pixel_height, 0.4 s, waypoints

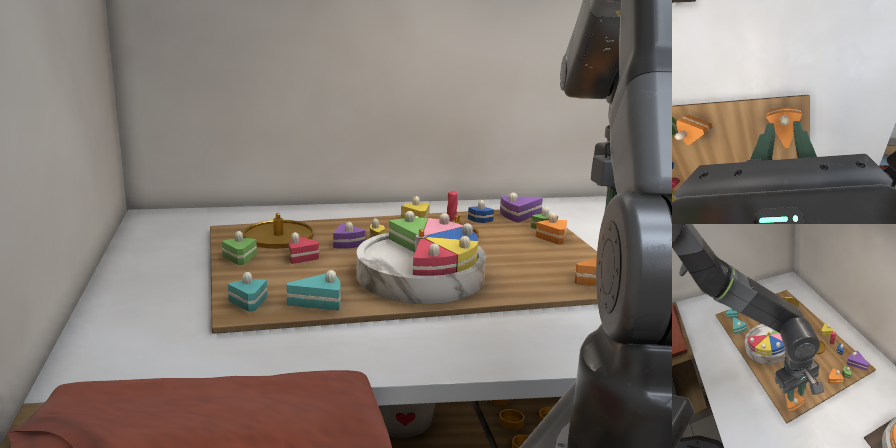R 395 383 1006, -1 100 0, 16 0 -99, 26. Base. Camera 462, 0 34 94, 100 0 0

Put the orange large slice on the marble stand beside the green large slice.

R617249057500501499500 B500500500
